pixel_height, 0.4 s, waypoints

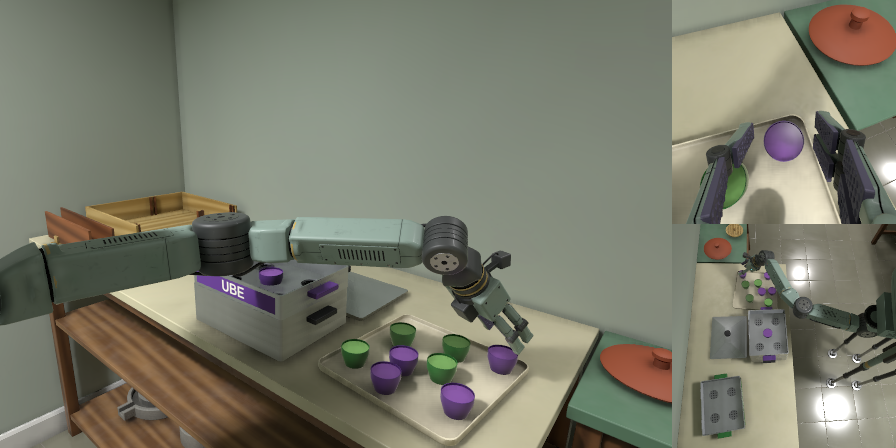R 315 398 736, 57 75 32, 49 -1 -87, 64. Base. Camera 485, 1 27 96, 100 -2 0

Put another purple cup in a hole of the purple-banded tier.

R500348049500500500500 B500500500
